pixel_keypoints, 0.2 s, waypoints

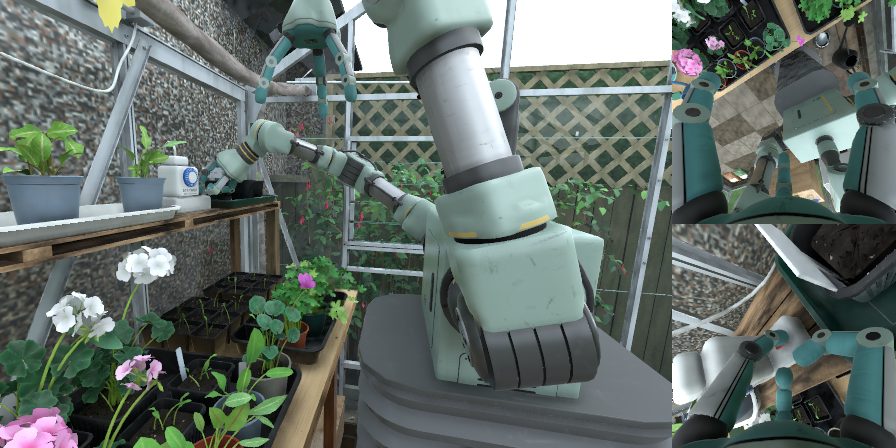R -369 -92 853, -79 61 11, 62 78 11, 11, tips 0 -3 148, 17 10 108, -16 9 108. L -40 -206 511, -2 99 16, 19 -16 97, 142, tips 0 82 147, 71 -41 147, -71 -41 147. Camera 1315, 2 -99 -16

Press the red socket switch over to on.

R399397495362431495372448496t500508495i500500501m500500500 L474197503485330502458295502
